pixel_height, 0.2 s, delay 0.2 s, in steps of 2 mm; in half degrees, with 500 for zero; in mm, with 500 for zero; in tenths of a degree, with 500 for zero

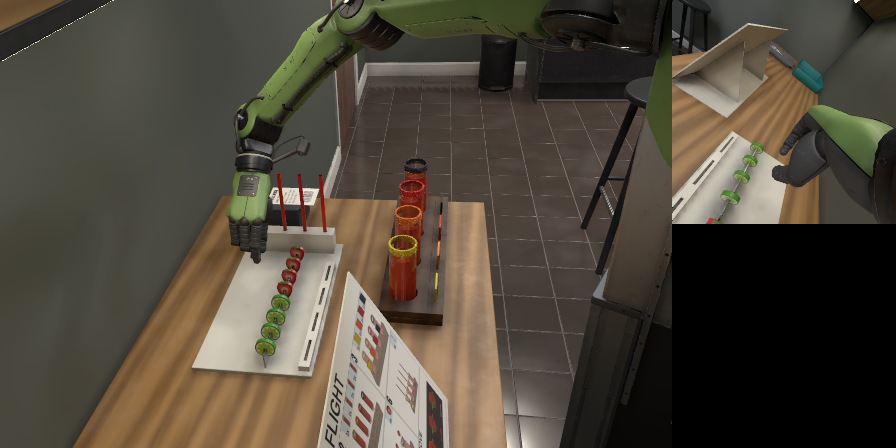R -172 618 872, -5 100 -7, -15 -8 -99, 9, tips 15 29 125, 16 64 125, 6 44 75, -10 40 66. Base. Camera 1644, -3 55 84, 100 6 0

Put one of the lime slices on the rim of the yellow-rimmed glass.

R259249513500500500500t500500500i500500500m500500500r500500500 B558502550
